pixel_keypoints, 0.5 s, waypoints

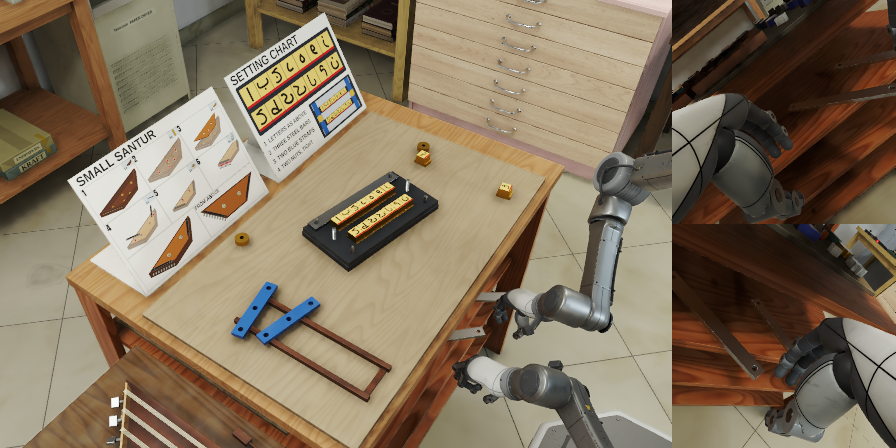R 427 253 1579, 0 70 72, -45 -64 62, 37, tips 14 24 134, 25 78 136, 7 78 135, -11 44 72. L 315 368 1435, -7 62 78, 72 57 -39, 48, tips 13 -19 134, 26 -83 135, 7 -83 135, -11 -43 71. Base. Camera 1843, 0 -72 -70

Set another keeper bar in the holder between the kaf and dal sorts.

R654609552650669546642638550t500500500i500500500m500500500r500500500 L631711553629758552607722553t500500500r500500499 B500500500
